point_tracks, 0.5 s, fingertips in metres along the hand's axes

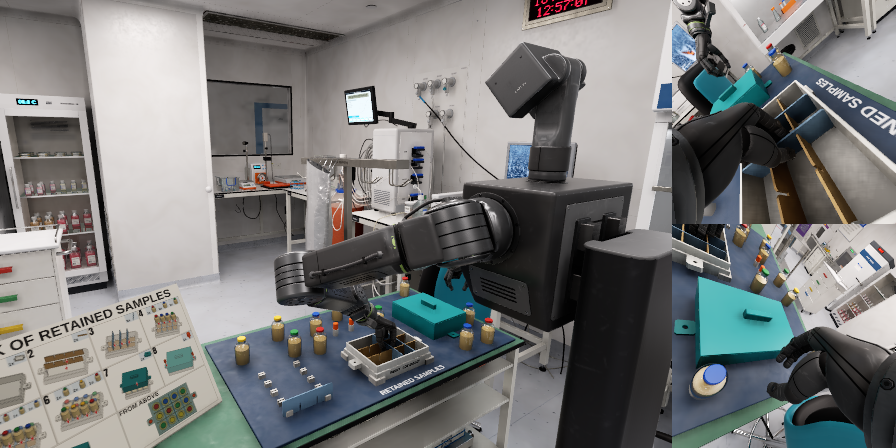R 421 219 1327, -1 98 22, -98 -6 21, 29, tips 13 18 104, 20 60 106, 5 60 105, -8 34 56, -18 33 50. L 141 352 1074, 8 98 18, -85 17 -50, 0, tips 12 -33 105, 19 -45 106, 5 -45 105, -8 -34 51, -18 -34 47. Base. Camera 1515, 1 -98 -22
0: (459.7, 253.0, 1.301)
1: (464.3, 286.9, 1.322)
2: (449.5, 285.6, 1.332)
3 thumb: (0.013, 0.018, 0.104)
4 index: (0.020, 0.060, 0.106)
5 middle: (0.005, 0.060, 0.105)
6 ring: (-0.008, 0.034, 0.056)
7 little: (-0.018, 0.033, 0.050)
10: (383.0, 308.5, 1.052)
11: (382.7, 350.0, 1.069)
12: (388.3, 347.6, 1.079)
13 thumb: (0.012, -0.033, 0.105)
14 index: (0.019, -0.045, 0.106)
15 middle: (0.005, -0.045, 0.105)
16 ring: (-0.008, -0.034, 0.051)
17 little: (-0.018, -0.034, 0.047)
base: (0.000, 0.000, 0.000)

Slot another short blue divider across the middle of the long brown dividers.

0: (459.7, 253.0, 1.301)
1: (464.3, 286.9, 1.322)
2: (449.3, 285.6, 1.333)
3 thumb: (0.013, 0.018, 0.105)
6 ring: (-0.009, 0.034, 0.056)
10: (383.1, 309.3, 1.052)
11: (382.0, 351.0, 1.068)
12: (389.1, 348.0, 1.081)
13 thumb: (0.012, -0.030, 0.105)
14 index: (0.020, -0.048, 0.106)
15 middle: (0.005, -0.049, 0.105)
